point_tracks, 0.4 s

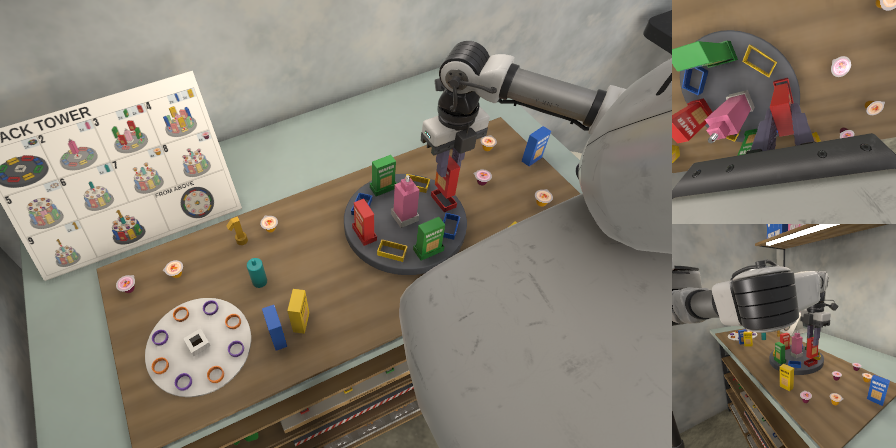R 218 -111 1002, 6 62 78, 91 -36 22, 21. Base. Camera 862, -6 -62 -78
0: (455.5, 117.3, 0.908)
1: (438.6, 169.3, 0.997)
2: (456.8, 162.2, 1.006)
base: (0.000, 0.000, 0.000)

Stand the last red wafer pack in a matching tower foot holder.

0: (455.0, 121.2, 0.913)
1: (439.2, 172.1, 1.003)
2: (455.3, 165.9, 1.011)
